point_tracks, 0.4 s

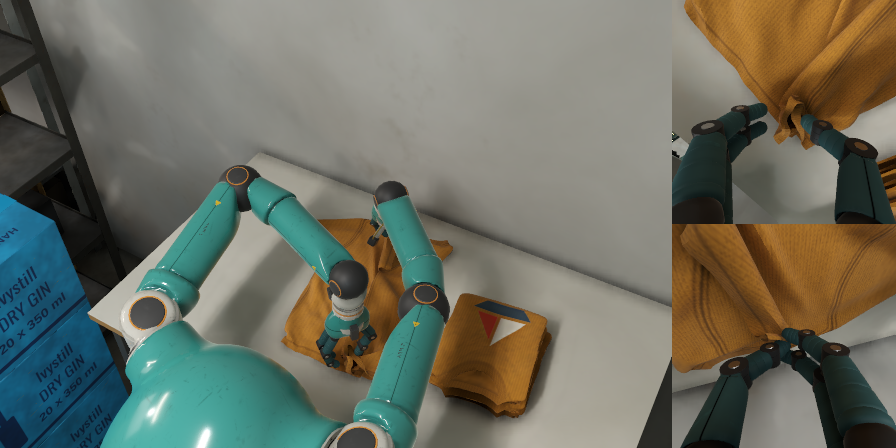R 128 15 1813, 6 29 95, -85 -48 20, 0, tips 0 -1 144, 12 6 147, -12 -3 145. L 21 265 1570, -1 70 71, 93 -25 26, 37, tips 0 27 145, 12 -26 147, -12 -27 147. Camera 1327, -5 -72 -70
0: (389.8, 213.8, 1.698)
1: (393.0, 231.3, 1.811)
2: (385.7, 227.2, 1.815)
3: (0.000, -0.001, 0.144)
4: (0.012, 0.006, 0.147)
5: (-0.012, -0.003, 0.145)
10: (346.6, 316.7, 1.484)
11: (358.1, 348.5, 1.577)
12: (332.3, 356.7, 1.562)
13: (0.000, 0.027, 0.145)
14: (0.012, -0.026, 0.147)
15: (-0.012, -0.027, 0.147)

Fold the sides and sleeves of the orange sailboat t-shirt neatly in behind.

0: (389.8, 213.8, 1.698)
1: (393.0, 231.3, 1.811)
2: (385.6, 227.2, 1.815)
3: (0.000, 0.025, 0.126)
4: (0.012, -0.020, 0.133)
5: (-0.012, -0.022, 0.133)
10: (346.2, 316.1, 1.484)
11: (357.9, 348.1, 1.577)
12: (331.9, 355.9, 1.563)
15: (-0.012, -0.026, 0.147)
